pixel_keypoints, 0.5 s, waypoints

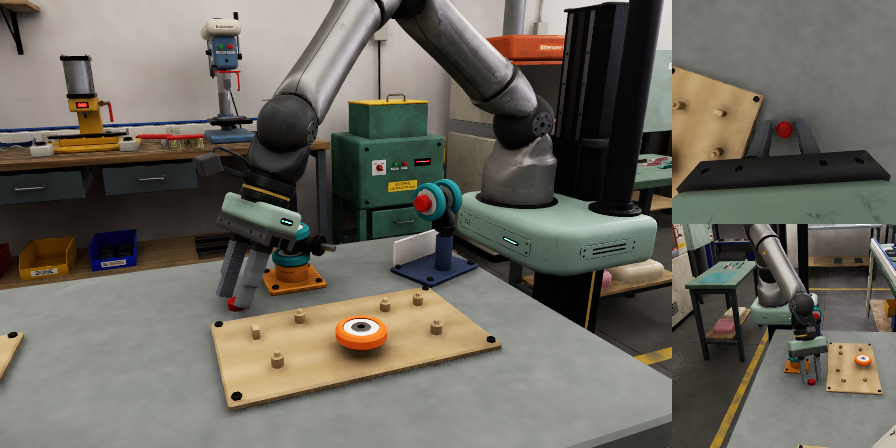R -129 88 621, -30 95 0, -68 -21 70, 33. Camera 285, -2 -96 -29

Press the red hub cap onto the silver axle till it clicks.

R427456496410601492386581498
